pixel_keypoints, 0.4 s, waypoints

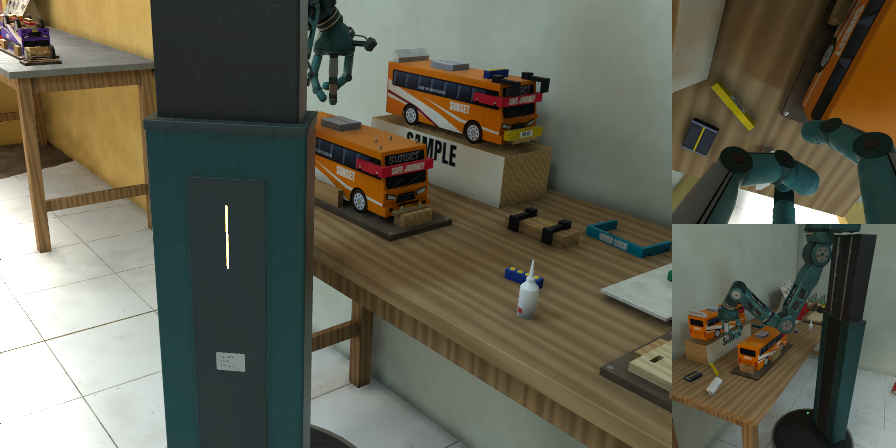R -6 -288 1608, -2 94 33, -87 14 -47, 31, tips 0 19 121, 22 13 153, -23 13 152. Base. Camera 481, 3 -93 -36

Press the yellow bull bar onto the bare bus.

R503290572511364565494364579t500501500i500500500m500500500 B500500500
